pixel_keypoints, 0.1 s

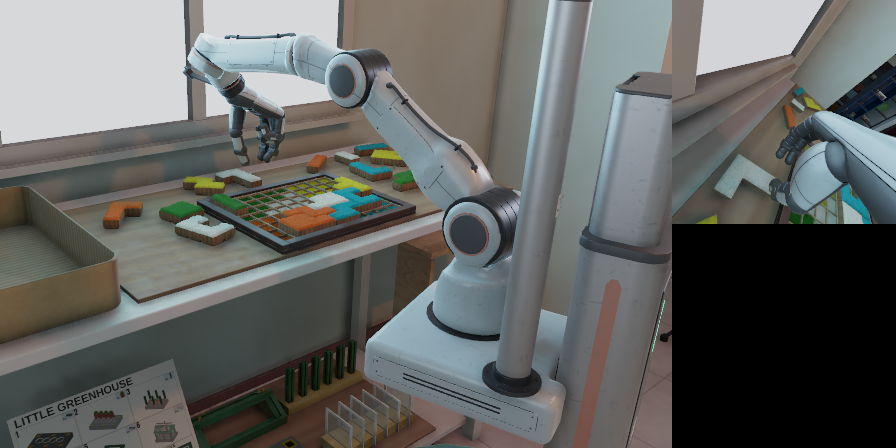R -202 -168 1706, -3 93 36, 70 -24 67, 37, tips 22 39 175, 33 97 178, 9 97 177, -14 57 91, -30 56 83. Base. Camera 570, 4 -93 -37

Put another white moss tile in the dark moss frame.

R409332507399407505420400508t500494501i500503500m500503501r500500503l500499501
